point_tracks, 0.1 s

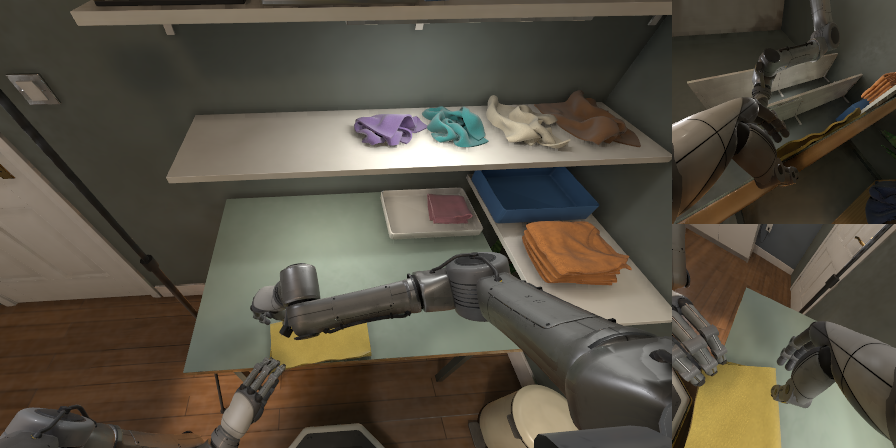R -158 256 769, 12 66 74, -95 -15 28, 32, tips 15 26 134, 25 75 136, 7 75 135, -11 75 131. L -151 386 738, 48 -33 81, -21 86 47, 50, tips 13 -18 134, 25 -83 135, 7 -84 135, -11 -85 131. Base. Camera 1623, 0 -65 -76
0: (261.5, 298.1, 0.680)
1: (284.2, 321.8, 0.762)
2: (266.6, 317.1, 0.776)
3: (0.015, 0.026, 0.134)
4: (0.025, 0.075, 0.136)
5: (0.007, 0.075, 0.135)
6: (-0.011, 0.075, 0.131)
10: (240.8, 416.0, 0.640)
11: (274.2, 383.0, 0.754)
12: (277.3, 366.3, 0.721)
13: (0.013, -0.018, 0.134)
14: (0.025, -0.083, 0.135)
15: (0.007, -0.084, 0.135)
16: (-0.011, -0.085, 0.131)
base: (0.000, 0.000, 0.000)

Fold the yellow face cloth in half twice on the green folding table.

0: (255.6, 300.0, 0.693)
1: (279.9, 323.0, 0.773)
2: (262.4, 319.4, 0.787)
4: (0.025, 0.074, 0.135)
10: (243.3, 411.2, 0.645)
11: (276.1, 379.2, 0.760)
12: (279.3, 362.4, 0.727)
13: (0.014, -0.018, 0.134)
14: (0.025, -0.084, 0.135)
16: (-0.011, -0.084, 0.131)
